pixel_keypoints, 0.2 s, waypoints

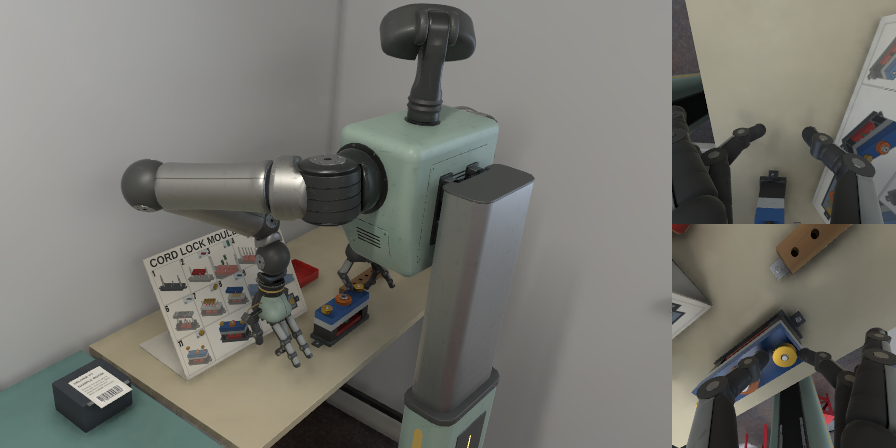R 62 167 1758, -8 90 44, 93 -9 35, 34, tips 0 -26 145, 23 93 137, 0 25 147, -23 90 139. L -157 281 1508, -8 90 44, -80 -32 51, 42, tips 0 30 145, 23 -102 129, 0 -29 147, -23 -100 131. Base. Camera 1018, 8 -90 -44

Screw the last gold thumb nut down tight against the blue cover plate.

R526532500515594495527584505t500500500i500508493m500500500r500511492 L434613500422668501443686499t500500500i500500500m500500500r500497497 B500500500
